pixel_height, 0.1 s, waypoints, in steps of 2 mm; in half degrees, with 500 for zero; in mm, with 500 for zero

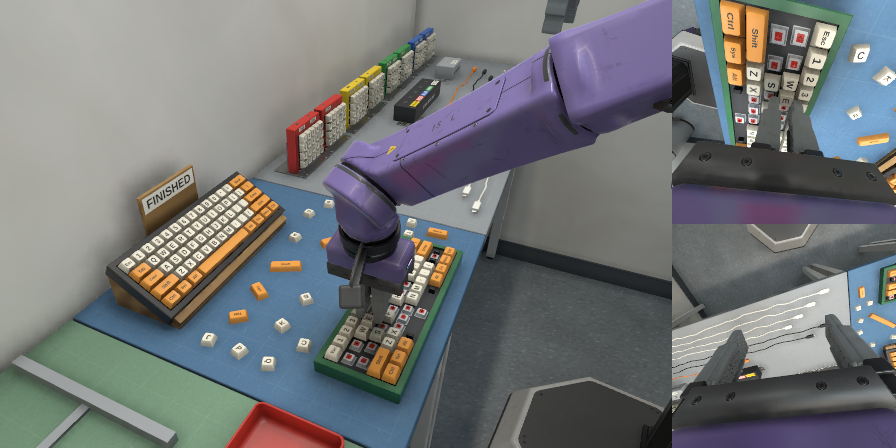R 377 175 870, 0 100 0, -54 0 -84, 94. L 48 454 473, 7 98 16, -90 -1 44, 14. Camera 1320, 0 56 83, 100 0 0

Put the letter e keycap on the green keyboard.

R559019573500500500500 L371307433500500500497
